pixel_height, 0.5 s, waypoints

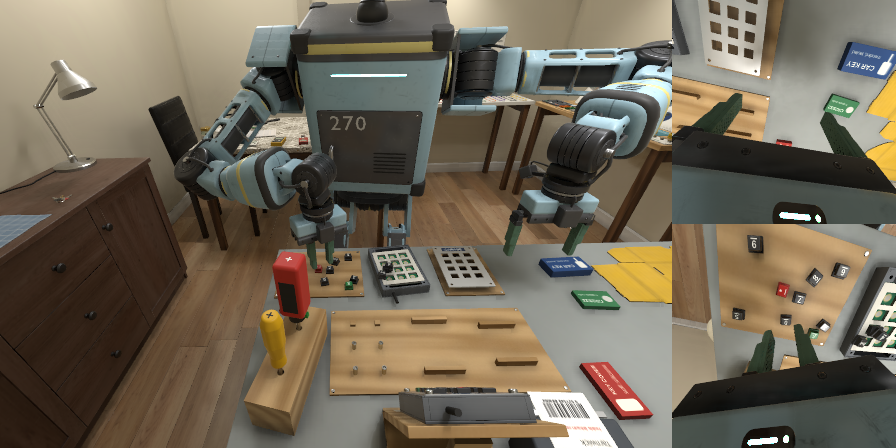R -46 440 543, 1 100 0, 90 -1 44, 28. L 400 383 495, -1 100 -1, 100 1 0, 110. Base. Camera 510, -1 53 85, 100 3 0

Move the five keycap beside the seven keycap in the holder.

R288270049500551499500 L538247127
